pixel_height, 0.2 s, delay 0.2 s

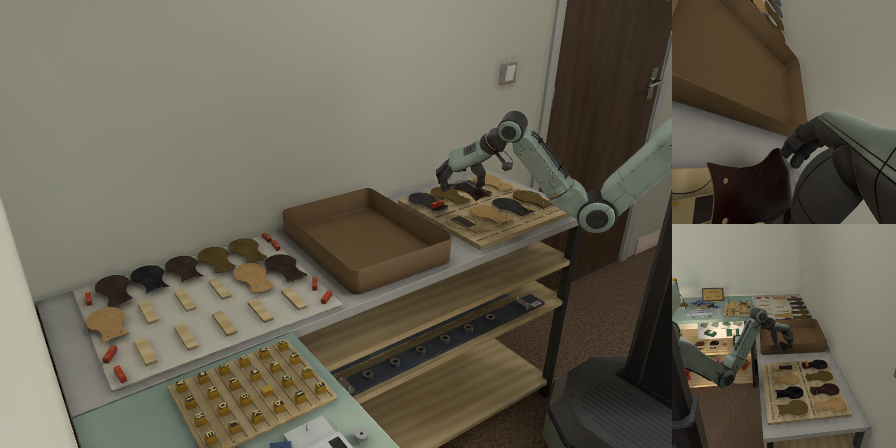R 373 717 1655, 9 90 44, -99 2 16, 83, tips 19 5 149, 31 108 150, 8 106 150, -13 49 78. Base. Camera 879, -1 45 89, 100 2 0

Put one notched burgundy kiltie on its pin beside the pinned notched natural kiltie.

R461185155500500500498t500501499i500498500m500499500r500500499 B498500500
